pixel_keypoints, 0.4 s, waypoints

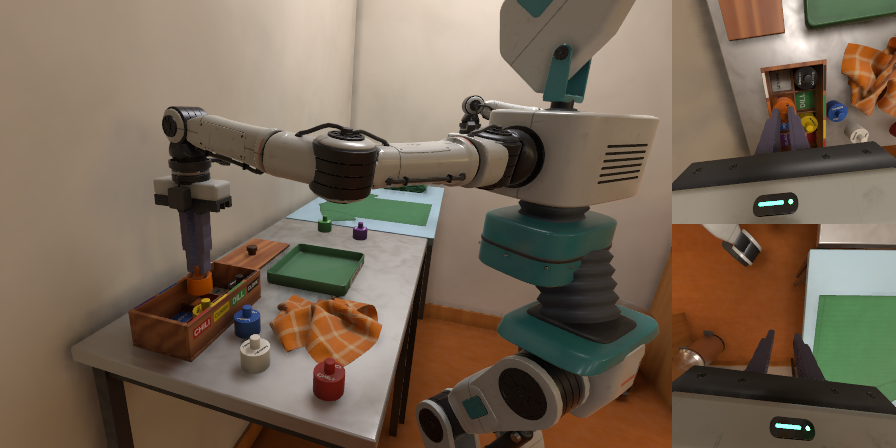R 442 -146 1282, -4 95 31, -90 -17 40, 35. L -262 79 696, -4 95 31, 96 12 -26, 15. Base. Camera 396, 4 -95 -31

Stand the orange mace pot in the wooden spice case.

R629385500 L359496515369585518359582512 B500500500
